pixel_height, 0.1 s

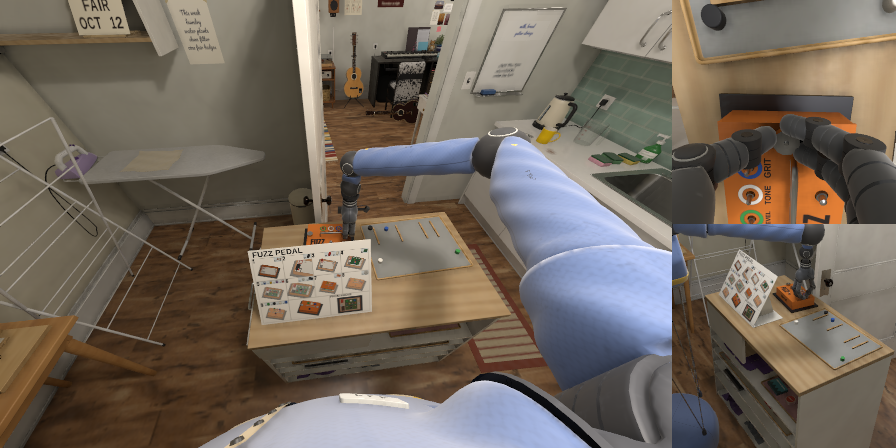R 54 793 696, 0 100 0, -3 0 -100, 9, tips 0 -19 175, 15 5 175, -15 21 177. Base. Camera 873, 0 73 68, 100 0 0

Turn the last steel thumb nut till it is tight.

R347230081500500500491t500519492i500494496m500480493 B500500501
